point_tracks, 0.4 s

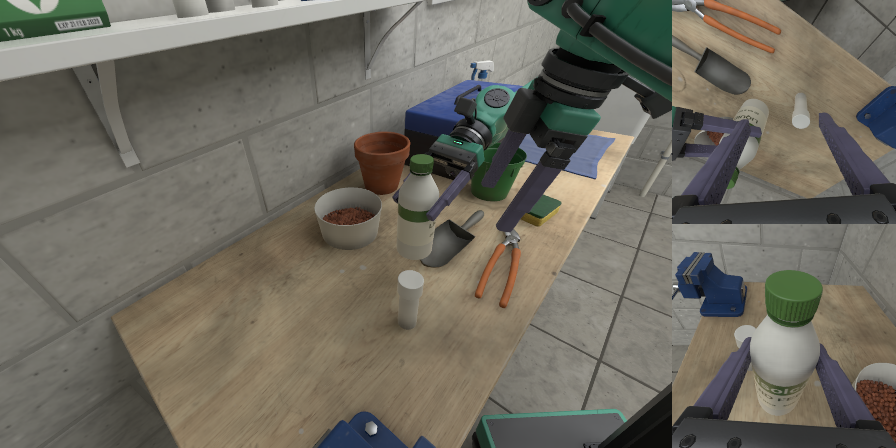R 138 -35 543, -64 75 -12, -63 -43 65, 64. L 214 -33 413, -12 70 71, -12 70 -71, 78. Camera 500, -8 -79 -61
0: (456.2, 152.6, 0.557)
1: (435.0, 212.9, 0.515)
2: (396.5, 194.1, 0.570)
10: (553.5, 111.3, 0.328)
11: (507.7, 223.7, 0.379)
12: (489.4, 176.0, 0.448)

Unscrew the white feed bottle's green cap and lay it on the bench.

0: (475.8, 180.4, 0.545)
1: (472.3, 247.5, 0.496)
2: (425.6, 231.3, 0.536)
10: (526.9, 111.6, 0.346)
11: (486.0, 217.8, 0.396)
12: (487.5, 180.3, 0.459)
